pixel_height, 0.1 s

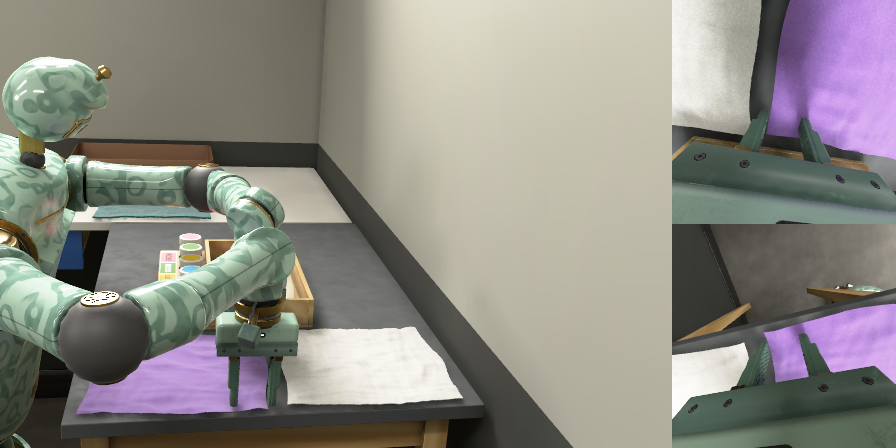R -84 572 1005, -3 100 -1, -98 -3 -18, 43. L -112 571 1201, -3 100 -1, -98 -3 -18, 43. Base. Camera 585, 2 29 96, 100 -6 0

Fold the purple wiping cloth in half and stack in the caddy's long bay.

R248397010500500501493 L243336011500500501494 B500500500
